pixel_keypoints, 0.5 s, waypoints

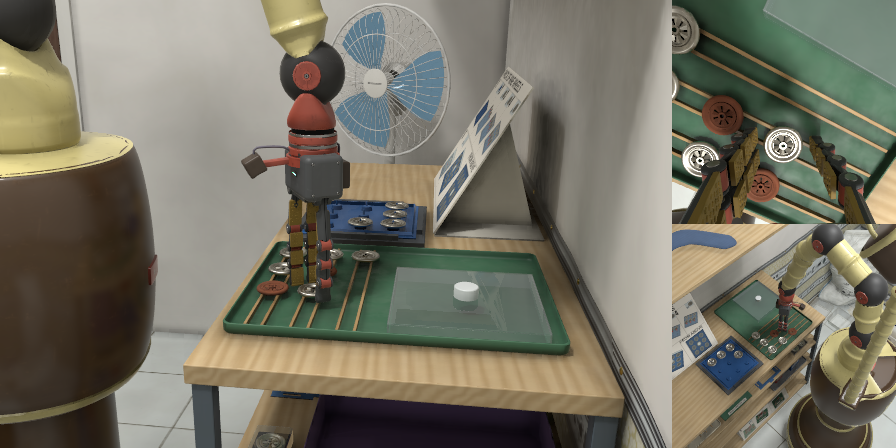R -31 75 955, 0 96 29, 38 27 -89, 58. Camera 388, 0 -95 -30

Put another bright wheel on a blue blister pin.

R475453499470569489483589512
